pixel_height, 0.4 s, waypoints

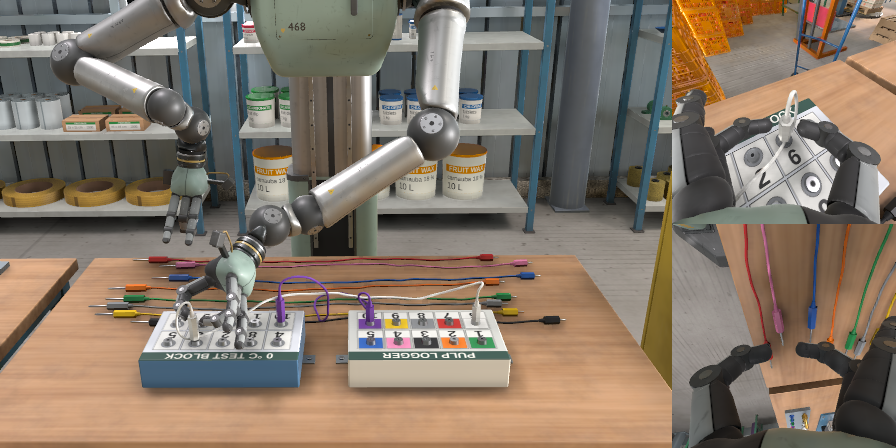R -335 577 1381, -12 99 -9, -2 -10 -100, 24, tips 0 -22 129, 23 102 129, 0 20 130, -23 102 129. L -247 572 976, -50 41 -76, -83 3 56, 26, tips 0 23 129, 23 -89 139, 0 -20 131, -23 -91 139. Base. Camera 671, -1 38 92, 100 2 0

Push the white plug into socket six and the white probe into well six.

R188229094t500499500i500500500m500500500r500500500 L191323097500500500486t500493500i500486490m500506500r500488491 B500500500
